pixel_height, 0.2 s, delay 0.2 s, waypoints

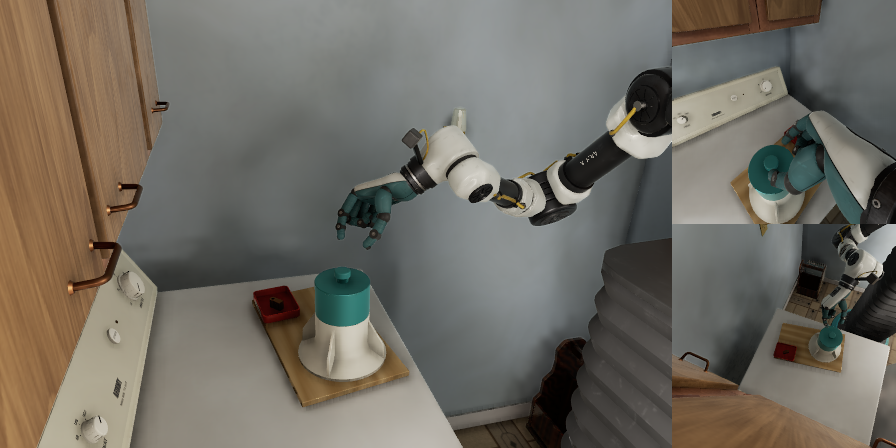R 32 385 814, -39 79 -47, -76 0 64, 27, tips 15 18 124, 15 76 125, 6 44 74, -10 40 66, -22 39 59. Base. Camera 634, 0 40 91, 100 0 0

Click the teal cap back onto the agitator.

done
